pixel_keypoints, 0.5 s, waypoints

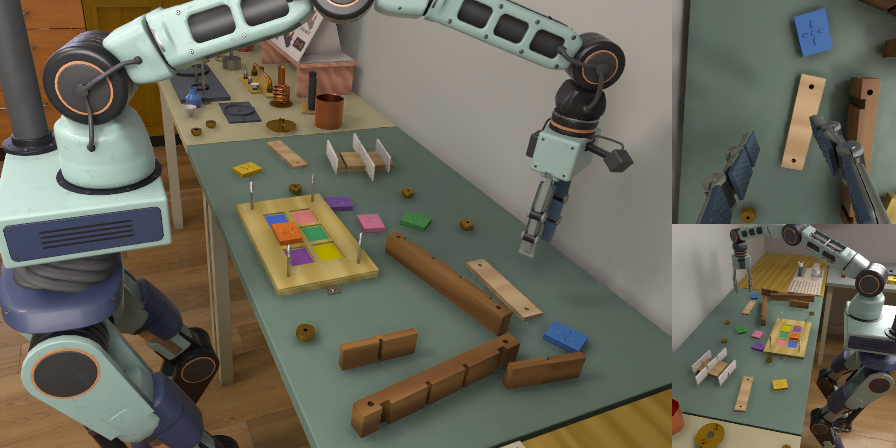R 328 20 886, -7 86 51, -65 35 -68, 61. Base. Camera 564, 6 -86 -51

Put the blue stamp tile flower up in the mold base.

R721416500 B487426501
